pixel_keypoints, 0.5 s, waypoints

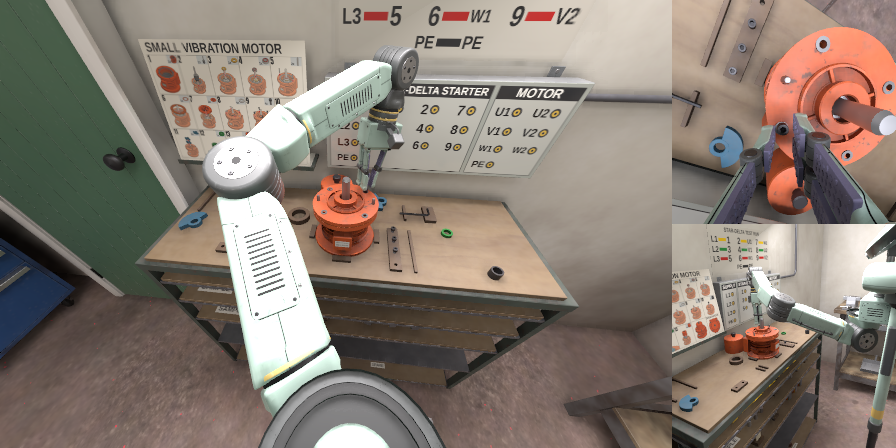R 83 -115 590, -13 79 60, -93 11 -35, 18. Base. Head 9 43. Camera 494, 0 -73 -68

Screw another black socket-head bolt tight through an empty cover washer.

R555361410548432441537440409
